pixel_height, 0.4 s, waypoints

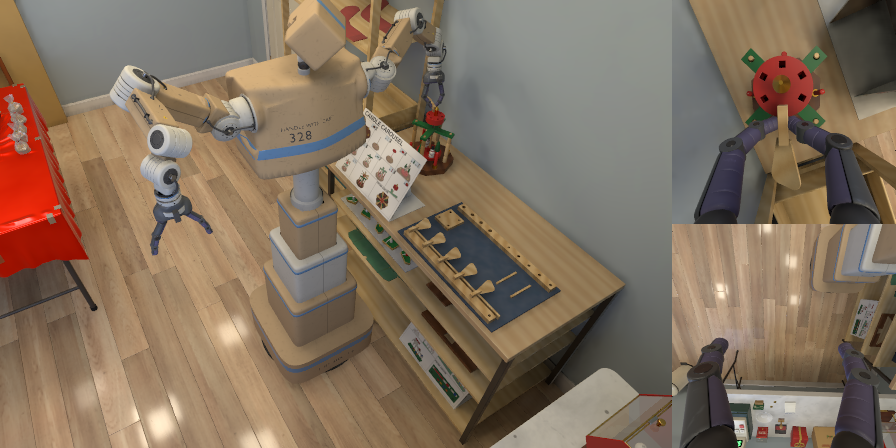R -388 951 856, 0 100 0, 86 0 52, 126, tips 0 -74 146, 0 74 147. L 444 1143 1840, 8 96 -28, -98 2 -20, 5, tips 0 10 145, 0 -12 146. Base. Camera 1417, 1 72 70, 100 -2 0

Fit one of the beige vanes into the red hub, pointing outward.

R181239466i500500500 L432105264500500500495t500476486i500535478 B499500500
